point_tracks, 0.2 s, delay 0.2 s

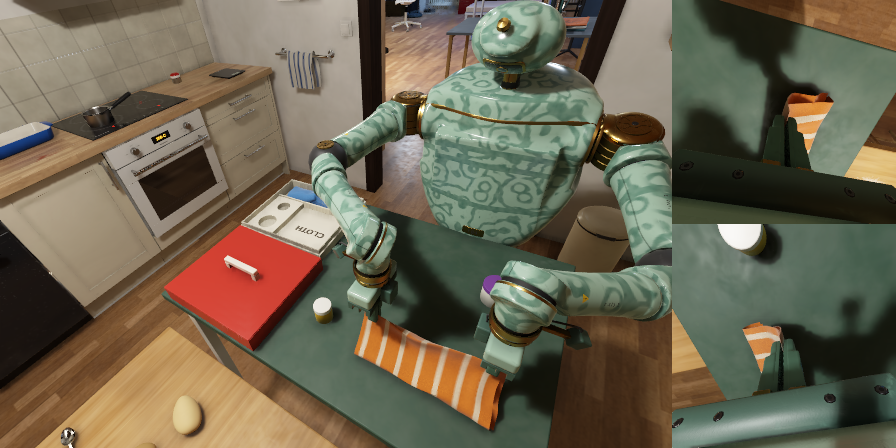R 80 187 691, 10 76 64, 55 -58 61, 2. L 279 250 584, 10 76 65, -53 59 -61, 2. Base. Camera 681, -10 -76 -64
0: (371.6, 274.6, 0.614)
1: (370.8, 316.9, 0.684)
2: (375.9, 308.9, 0.697)
10: (510.1, 327.6, 0.506)
11: (491.7, 370.7, 0.577)
12: (494.9, 359.8, 0.591)
base: (0.000, 0.000, 0.000)

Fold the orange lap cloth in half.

0: (386.2, 268.8, 0.679)
1: (384.4, 307.5, 0.750)
2: (388.4, 301.1, 0.762)
10: (511.8, 314.5, 0.572)
11: (495.5, 353.7, 0.645)
12: (498.0, 345.3, 0.657)
